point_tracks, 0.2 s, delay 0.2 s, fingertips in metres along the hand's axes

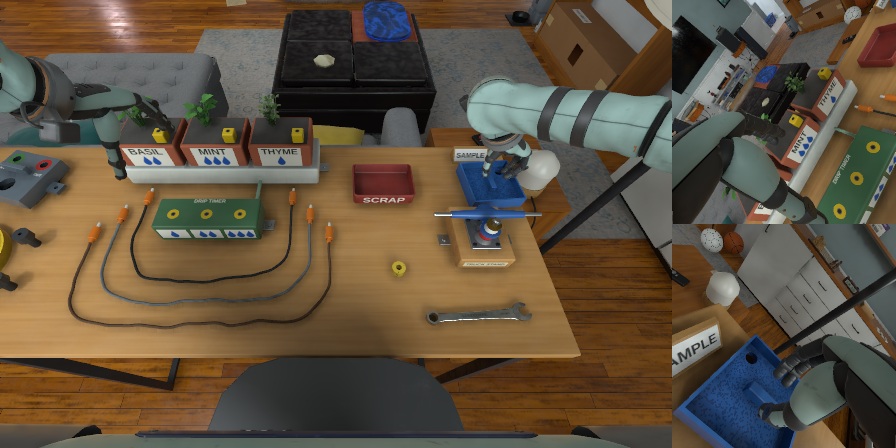R 337 -108 647, -4 54 84, 100 -5 7, 29, tips 13 19 104, 20 60 105, 5 60 105. L -272 -108 436, 0 54 84, -32 80 -51, 81, tips 13 10 103, 20 -89 104, 5 -89 105. Base. Head 0 54. Camera 539, 0 -54 -84
0: (527.9, 125.7, 0.546)
1: (484.4, 172.1, 0.645)
2: (506.7, 171.3, 0.649)
3 thumb: (0.013, 0.019, 0.104)
4 index: (0.020, 0.060, 0.105)
5 middle: (0.005, 0.060, 0.105)
10: (84.9, 64.0, 0.335)
11: (118.8, 172.0, 0.411)
12: (164.4, 124.1, 0.462)
13 thumb: (0.013, 0.010, 0.103)
14 index: (0.020, -0.089, 0.104)
15 middle: (0.005, -0.089, 0.105)
base: (0.000, 0.000, 0.000)
head: (0.002, 0.951)

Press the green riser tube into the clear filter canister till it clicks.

0: (520.8, 136.5, 0.566)
1: (479.7, 179.9, 0.666)
2: (501.5, 179.0, 0.669)
3 thumb: (0.013, 0.019, 0.105)
4 index: (0.020, 0.059, 0.105)
10: (84.8, 64.1, 0.335)
11: (118.7, 172.1, 0.410)
12: (164.4, 124.2, 0.462)
head: (-0.001, 0.949)
